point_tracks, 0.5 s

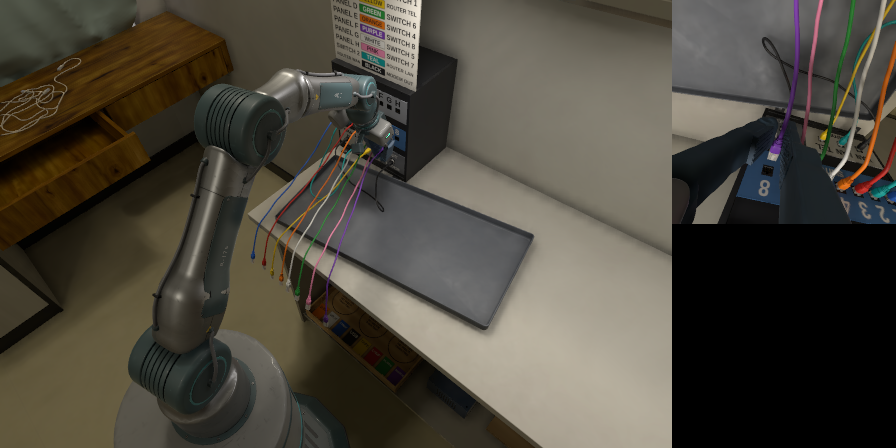R 119 -191 1161, 31 40 86, -71 -50 49, 10. Base. Camera 1681, -9 -63 -77
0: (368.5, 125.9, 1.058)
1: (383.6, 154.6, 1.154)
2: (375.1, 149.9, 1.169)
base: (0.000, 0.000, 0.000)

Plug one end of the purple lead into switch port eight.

0: (372.3, 122.6, 1.064)
1: (386.1, 150.1, 1.163)
2: (380.4, 147.0, 1.173)
